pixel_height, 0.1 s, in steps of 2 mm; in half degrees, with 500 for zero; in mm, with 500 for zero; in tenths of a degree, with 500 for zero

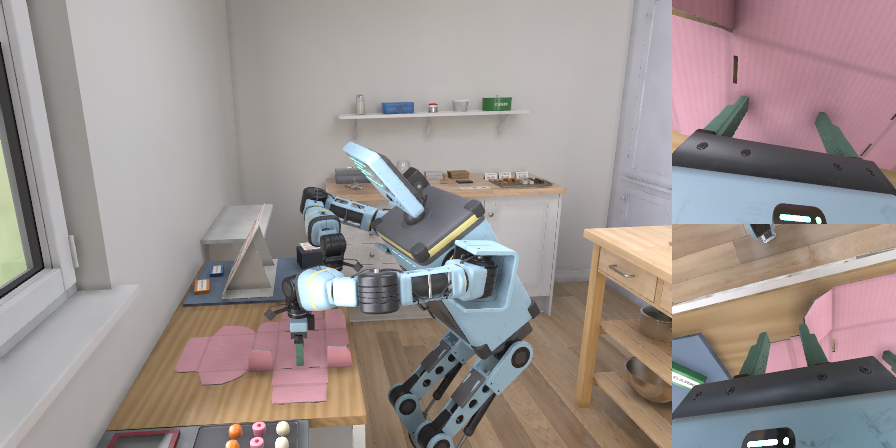R -26 706 1544, -1 100 2, 6 2 -100, 42. L -125 752 1304, -1 100 0, -6 0 100, 94. Base. Camera 1567, -1 27 96, 100 3 0

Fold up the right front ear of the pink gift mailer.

R332307430498500500504 L300356400498500499502 B500500500
